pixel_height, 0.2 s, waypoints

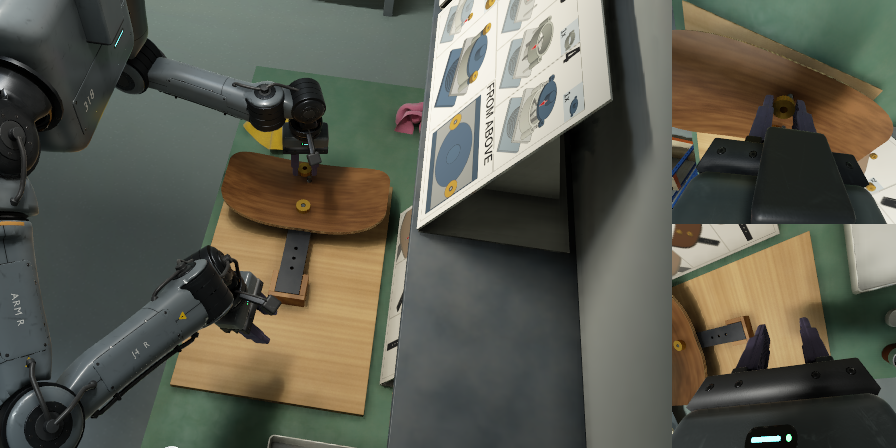R -76 1162 583, 41 91 5, -20 14 -97, 44. L -13 1238 1006, 0 100 0, 100 0 4, 30. Base. Camera 1349, 4 82 57, 100 -5 0

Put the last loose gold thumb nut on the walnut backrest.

R263323187500500500500 L303164106501492501470 B500500500
